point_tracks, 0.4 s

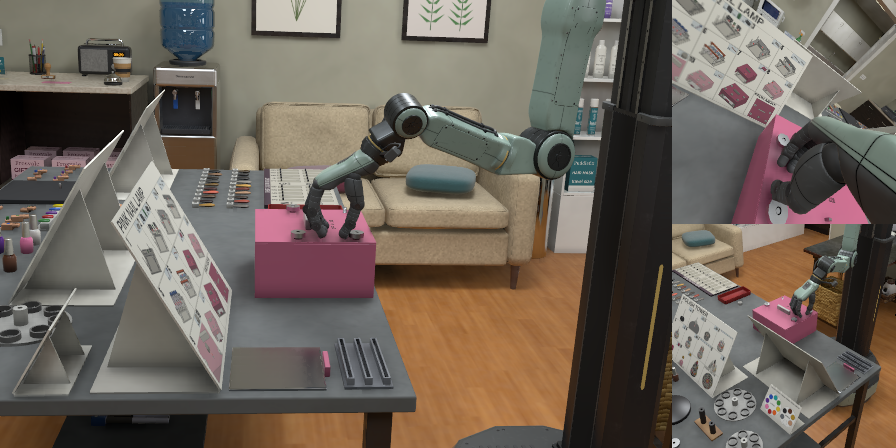R -2 11 1577, -4 96 27, -98 -8 15, 23, tips 20 39 147, 27 81 149, 5 83 149, -16 83 145. Base. Camera 577, 4 -96 -27
0: (336.6, 169.0, 1.545)
1: (345.0, 229.7, 1.573)
2: (323.3, 227.8, 1.580)
3: (0.020, 0.039, 0.147)
4: (0.027, 0.081, 0.149)
5: (0.005, 0.083, 0.149)
6: (-0.016, 0.083, 0.145)
base: (0.000, 0.000, 0.000)

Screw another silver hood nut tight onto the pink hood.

0: (336.8, 168.2, 1.560)
1: (348.8, 228.6, 1.588)
2: (320.1, 226.1, 1.597)
3: (0.019, 0.026, 0.149)
4: (0.027, 0.084, 0.151)
5: (0.005, 0.082, 0.150)
